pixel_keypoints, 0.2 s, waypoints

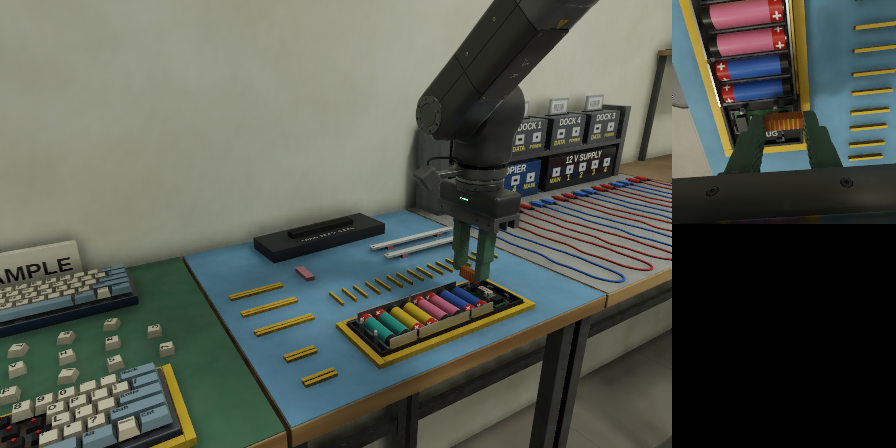R 198 62 668, 1 94 34, -47 -29 83, 33. Base. Camera 337, -2 -94 -34

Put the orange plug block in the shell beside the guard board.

R666446495669574500644556492 B500500500
